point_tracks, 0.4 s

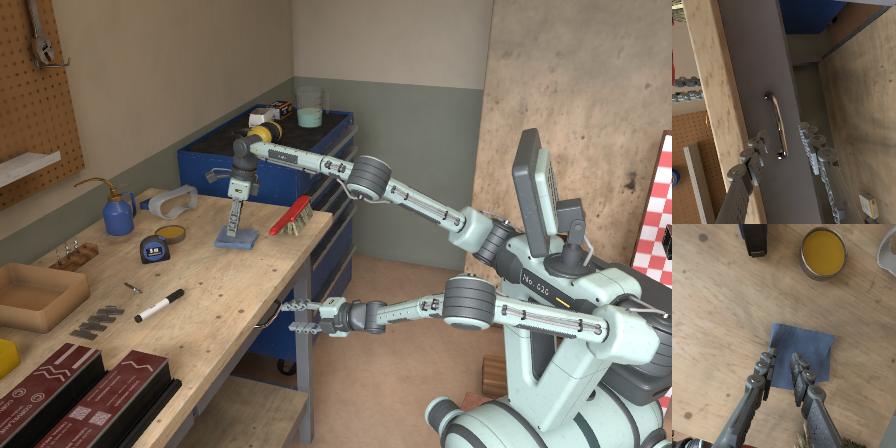R -277 6 1600, -24 82 51, 4 -52 85, 21. L -107 231 1480, -81 8 58, 33 89 32, 45. Camera 926, 0 -90 -44
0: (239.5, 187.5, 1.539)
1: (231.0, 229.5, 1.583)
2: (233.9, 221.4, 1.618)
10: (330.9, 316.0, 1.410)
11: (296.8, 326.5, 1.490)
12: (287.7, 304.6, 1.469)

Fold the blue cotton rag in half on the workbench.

0: (249.2, 179.1, 1.584)
1: (239.4, 221.1, 1.618)
2: (238.5, 214.7, 1.649)
10: (330.9, 315.8, 1.410)
11: (296.8, 326.4, 1.490)
12: (287.7, 304.5, 1.469)
